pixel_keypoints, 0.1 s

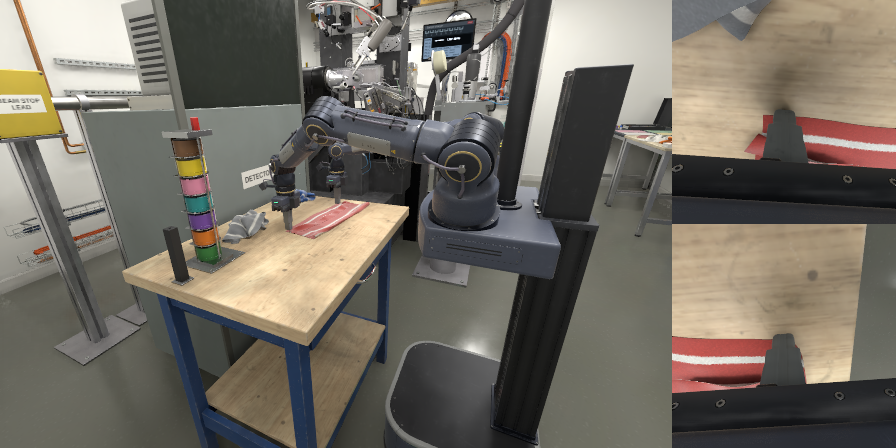R 7 -103 1374, 3 93 37, 44 -34 83, 0. L -170 8 1110, 3 93 38, 44 -35 83, 0. Base. Camera 1247, -3 -93 -37

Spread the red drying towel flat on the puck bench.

R500425499500466499502464499 L449454502455499506451504498
